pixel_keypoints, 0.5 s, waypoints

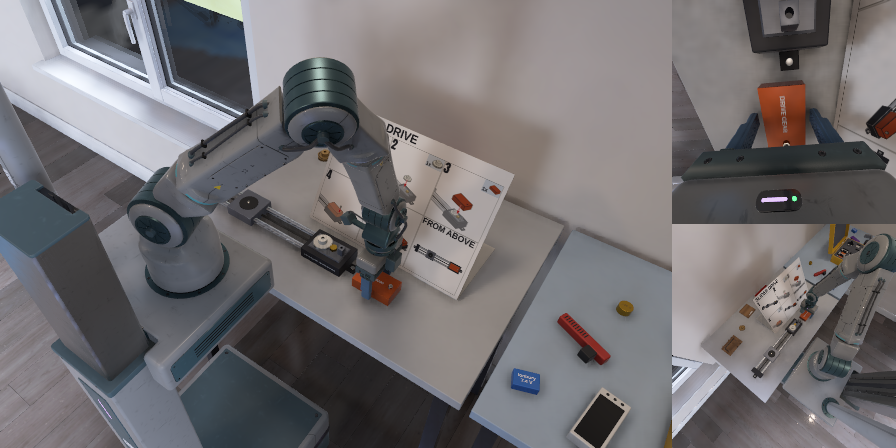R 90 127 1176, -1 69 72, 58 -58 57, 73. Base. Camera 960, 0 -69 -72

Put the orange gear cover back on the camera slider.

R543524490532592498547563484 B500500500
